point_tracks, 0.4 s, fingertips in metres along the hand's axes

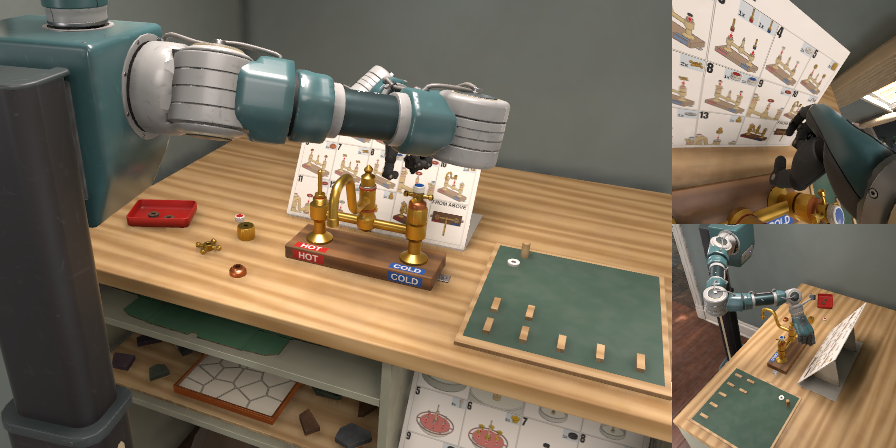R 139 -94 1300, -2 90 44, 79 -25 55, 21, tips 17 22 107, 17 72 108, 6 44 75, -10 40 66, -22 39 60. Base. Camera 1512, 2 -89 -45
0: (407.5, 119.8, 1.248)
1: (396.0, 179.0, 1.289)
2: (410.6, 174.8, 1.312)
3 thumb: (0.017, 0.022, 0.107)
4 index: (0.017, 0.072, 0.108)
5 middle: (0.006, 0.044, 0.075)
6 ring: (-0.010, 0.040, 0.066)
7 little: (-0.022, 0.039, 0.060)
base: (0.000, 0.000, 0.000)

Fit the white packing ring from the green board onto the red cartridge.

0: (459.2, 135.7, 1.224)
1: (444.9, 195.2, 1.267)
2: (460.6, 191.3, 1.286)
4 index: (0.017, 0.072, 0.107)
6 ring: (-0.010, 0.040, 0.067)
7 little: (-0.021, 0.039, 0.060)
